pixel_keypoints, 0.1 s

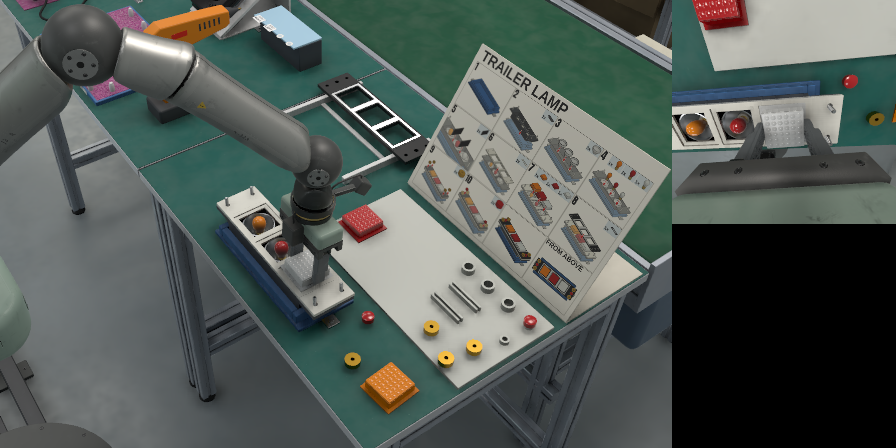R -47 66 1376, -8 70 71, 57 61 -54, 54. Base. Camera 1089, 1 -71 -70

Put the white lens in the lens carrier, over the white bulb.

R469481502459540502481578502 B500500500
